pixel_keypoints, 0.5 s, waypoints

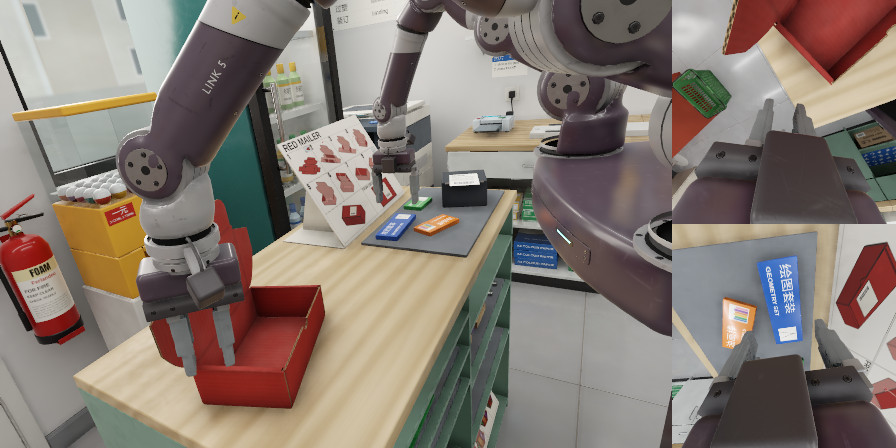R 156 -67 1043, 13 92 37, -89 -5 45, 84. L -143 148 459, 6 92 38, 94 -17 28, 30. Base. Camera 432, -14 -92 -37

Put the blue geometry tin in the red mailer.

R555433518578500516541497518 L352552498 B500500500
